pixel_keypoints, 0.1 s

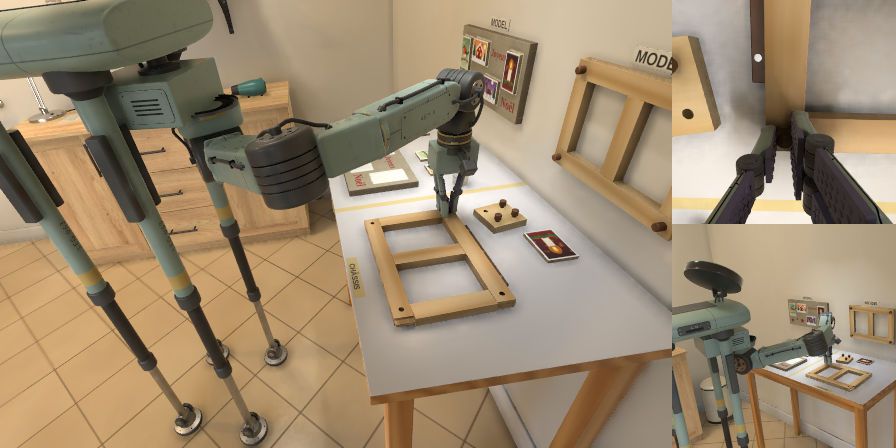R 244 -41 780, 10 81 58, -99 16 -4, 11. Base. Camera 478, -10 -81 -58

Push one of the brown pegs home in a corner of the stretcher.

R615394498615468498605470499 B500500500
